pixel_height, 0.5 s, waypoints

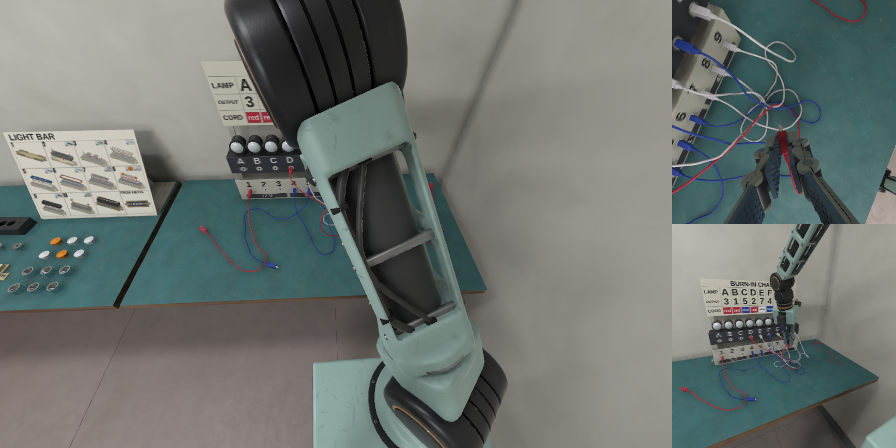R 3 523 532, 22 96 19, 65 0 -76, 11. Camera 708, 0 77 64, 100 0 0

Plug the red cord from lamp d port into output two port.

R286195153512437499495
